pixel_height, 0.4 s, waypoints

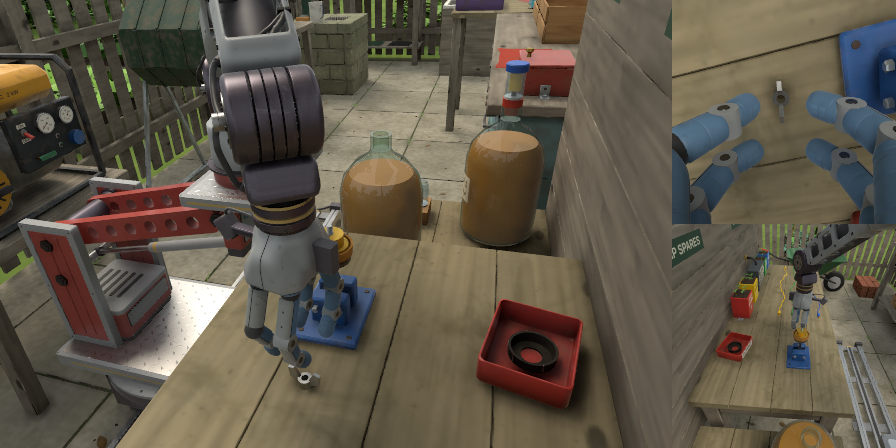R -59 375 387, 0 100 0, 49 0 87, 29, tips 18 -23 147, 18 23 147, -18 23 147, -18 -23 147. Base. Camera 452, -3 52 86, 100 5 0

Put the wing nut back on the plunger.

R300346060499500500501i500500500m500501500r500500500 B500500500
